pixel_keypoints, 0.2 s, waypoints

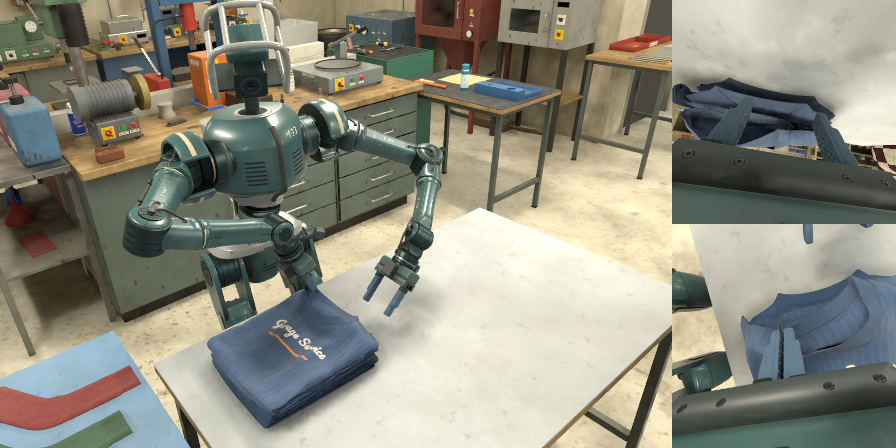R -65 158 1368, 34 70 63, 60 35 -72, 3. L 111 211 1400, -53 85 -3, 61 36 -71, 73. Base. Camera 1724, -4 -88 -48

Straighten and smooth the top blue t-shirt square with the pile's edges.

R456544500472588498475592502 L554554508541621513522603502
